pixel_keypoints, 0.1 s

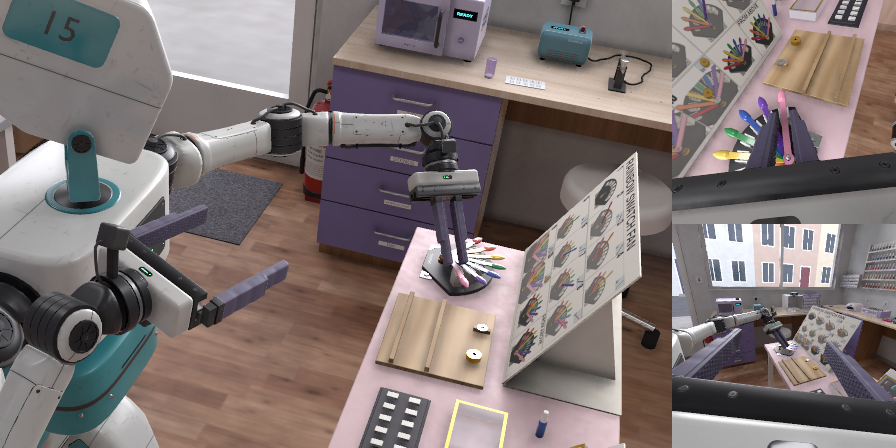R -123 24 1088, 61 -31 73, 76 49 -42, 128. L 224 64 1646, 12 96 -24, -96 6 -26, 19. Base. Camera 963, 9 -84 -53

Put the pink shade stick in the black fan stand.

R329580500 L608458500607550499628548500
